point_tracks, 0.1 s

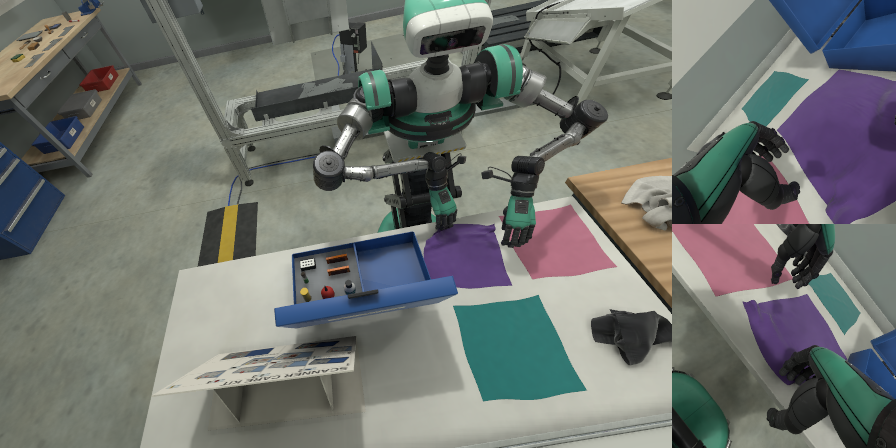R 371 -27 1088, 4 46 89, 43 79 -43, 50, tips 15 14 124, 21 78 126, 4 80 125, -13 80 122, -27 82 109. L 531 33 967, 14 61 78, 24 -78 58, 45, tips 15 -17 124, 21 -77 125, 4 -76 125, -13 -77 122, -27 -79 109. Base. Camera 1781, -14 -61 -78
0: (449.8, 197.1, 0.982)
1: (434.3, 207.6, 1.104)
2: (445.8, 223.2, 1.073)
3: (0.015, 0.014, 0.124)
4: (0.021, 0.078, 0.126)
5: (0.004, 0.080, 0.125)
6: (-0.013, 0.080, 0.122)
7: (-0.027, 0.082, 0.109)
10: (516.2, 208.8, 0.874)
11: (503.5, 225.5, 0.986)
12: (505.1, 242.0, 0.948)
13: (0.015, -0.017, 0.124)
14: (0.021, -0.077, 0.125)
15: (0.004, -0.076, 0.125)
16: (-0.013, -0.077, 0.122)
17: (-0.027, -0.079, 0.109)
base: (0.000, 0.000, 0.000)

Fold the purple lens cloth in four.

0: (449.8, 197.6, 0.967)
1: (434.8, 209.0, 1.087)
2: (445.9, 224.0, 1.057)
3: (0.015, 0.015, 0.124)
4: (0.021, 0.077, 0.126)
5: (0.004, 0.079, 0.125)
6: (-0.013, 0.074, 0.122)
7: (-0.027, 0.076, 0.109)
10: (513.3, 210.8, 0.876)
11: (500.8, 227.1, 0.988)
12: (501.7, 243.6, 0.952)
13: (0.015, -0.016, 0.124)
16: (-0.013, -0.078, 0.121)
